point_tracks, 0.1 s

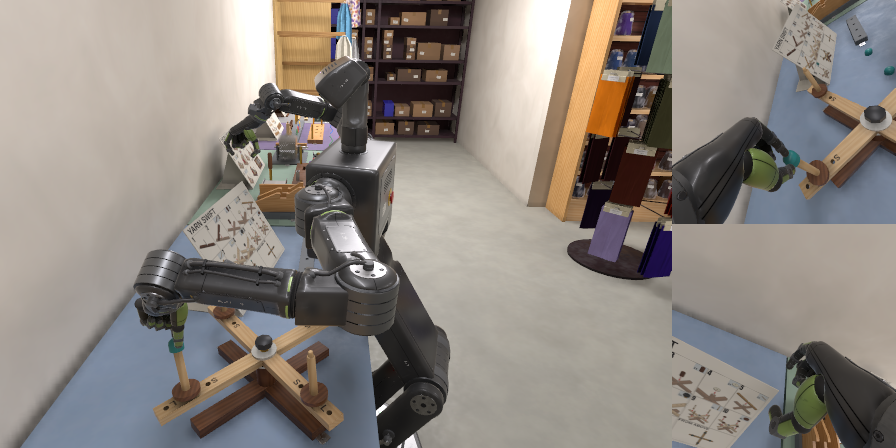R -312 -229 1440, -2 91 41, -96 -13 23, 39, tips 15 10 115, 15 84 115, 6 43 74, -10 41 66, -21 39 60. L -295 209 797, -3 90 43, 49 39 -78, 4, tips 15 -35 124, 15 -64 127, 7 -43 74, -10 -40 66, -22 -39 59. Base. Camera 772, 1 -91 -42
0: (239.3, 118.1, 1.391)
1: (249.7, 155.2, 1.434)
2: (233.7, 153.6, 1.447)
3: (0.015, 0.010, 0.115)
4: (0.015, 0.084, 0.115)
5: (0.006, 0.043, 0.074)
6: (-0.010, 0.041, 0.066)
7: (-0.021, 0.039, 0.060)
10: (166.8, 281.2, 0.746)
11: (177.0, 339.7, 0.788)
12: (174.4, 332.2, 0.806)
13: (0.015, -0.035, 0.124)
14: (0.015, -0.064, 0.127)
15: (0.007, -0.043, 0.074)
16: (-0.010, -0.040, 0.066)
17: (-0.022, -0.039, 0.059)
base: (0.000, 0.000, 0.000)

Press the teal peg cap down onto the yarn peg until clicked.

0: (238.9, 118.1, 1.390)
1: (249.4, 155.2, 1.433)
2: (233.2, 153.6, 1.446)
3: (0.015, 0.011, 0.114)
5: (0.006, 0.043, 0.075)
10: (166.2, 277.2, 0.743)
11: (177.1, 337.0, 0.783)
12: (174.0, 328.3, 0.804)
13: (0.014, -0.035, 0.125)
14: (0.014, -0.072, 0.128)
15: (0.006, -0.043, 0.073)
17: (-0.021, -0.039, 0.059)
